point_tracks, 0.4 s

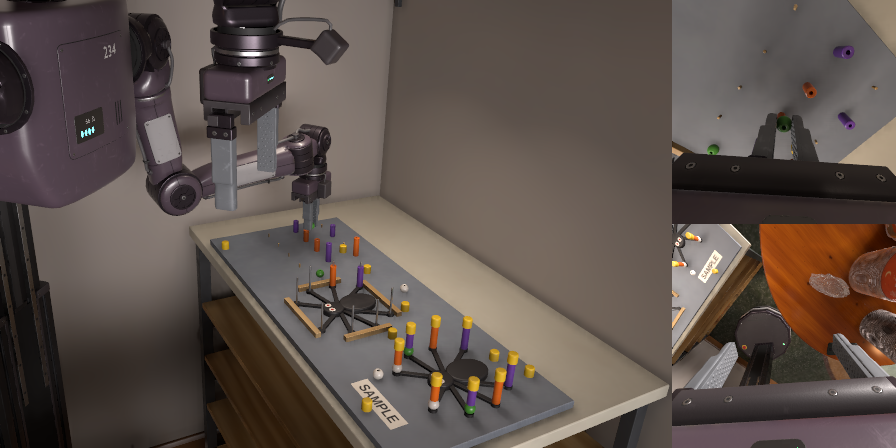R -93 -49 712, -4 91 40, -24 38 -89, 110. L -61 -2 1631, -4 91 41, 47 -35 81, 16. Base. Camera 745, 4 -91 -40
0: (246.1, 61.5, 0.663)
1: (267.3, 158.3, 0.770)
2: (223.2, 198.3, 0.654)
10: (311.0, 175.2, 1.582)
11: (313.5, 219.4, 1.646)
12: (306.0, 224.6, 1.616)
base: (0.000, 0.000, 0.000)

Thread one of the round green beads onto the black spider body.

0: (245.8, 61.3, 0.663)
1: (267.1, 158.0, 0.770)
2: (223.0, 198.1, 0.654)
10: (311.9, 184.6, 1.488)
11: (312.7, 232.5, 1.545)
12: (308.4, 235.6, 1.529)
